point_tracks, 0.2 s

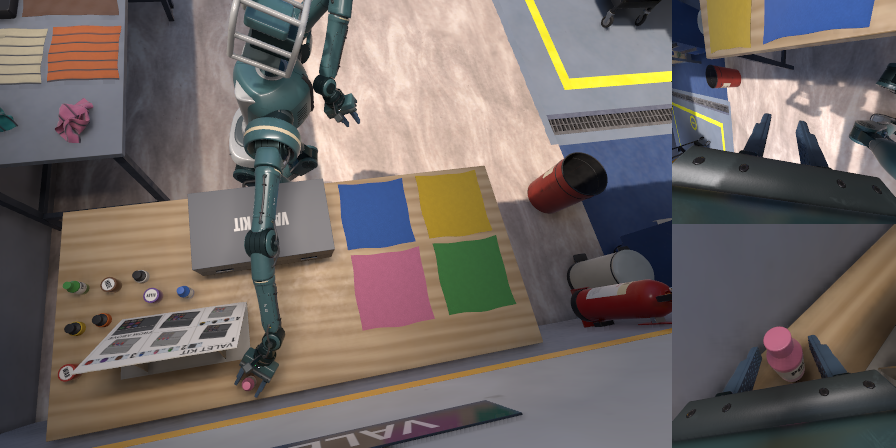R -288 531 1109, -45 85 26, -87 -48 7, 66. L 62 -390 1297, 48 32 82, -88 11 47, 36. Base. Camera 1287, 10 -31 -94
0: (261.5, 358.0, 1.079)
1: (258.1, 392.5, 1.106)
2: (235.7, 378.9, 1.112)
10: (336.3, 101.3, 1.199)
11: (344.7, 122.6, 1.310)
12: (357.9, 118.8, 1.284)
base: (0.000, 0.000, 0.000)

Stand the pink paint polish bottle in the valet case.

0: (261.5, 358.0, 1.079)
1: (257.8, 392.3, 1.106)
2: (236.0, 379.1, 1.112)
10: (336.3, 101.3, 1.199)
11: (344.8, 122.5, 1.310)
12: (357.9, 118.8, 1.284)
